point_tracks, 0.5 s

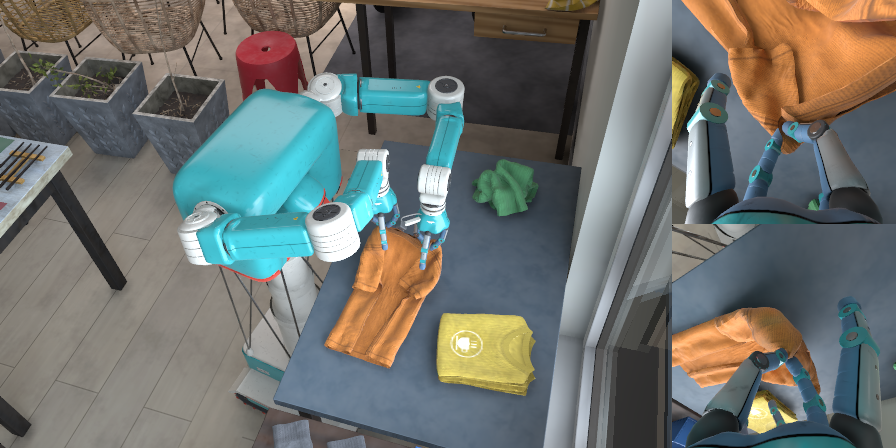R 122 1 1633, 16 67 72, 99 -12 -12, 0, tips 0 -1 123, 76 0 122, 0 12 122, -75 0 122. L 243 56 1621, 6 74 66, -93 -21 31, 0, tips 0 7 121, 75 0 122, 0 -1 123, -85 0 117. Base. Camera 1369, -12 -66 -74
0: (376.8, 190.5, 1.546)
1: (378.3, 223.7, 1.634)
2: (386.0, 222.8, 1.632)
3: (0.000, -0.001, 0.123)
4: (0.076, 0.000, 0.122)
5: (0.000, 0.012, 0.122)
6: (-0.075, 0.000, 0.122)
10: (431.6, 209.4, 1.541)
11: (425.8, 244.1, 1.624)
12: (433.4, 245.8, 1.618)
13: (0.000, 0.007, 0.121)
14: (0.075, 0.000, 0.122)
15: (0.000, -0.001, 0.123)
16: (-0.085, 0.000, 0.117)
base: (0.000, 0.000, 0.000)

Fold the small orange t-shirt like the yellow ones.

0: (378.7, 194.2, 1.582)
1: (380.7, 225.7, 1.672)
2: (388.2, 224.8, 1.669)
3: (0.000, 0.028, 0.096)
5: (0.000, -0.028, 0.085)
10: (432.4, 211.5, 1.570)
11: (427.6, 243.9, 1.656)
12: (435.2, 245.5, 1.650)
13: (0.000, -0.021, 0.099)
15: (0.000, 0.037, 0.079)
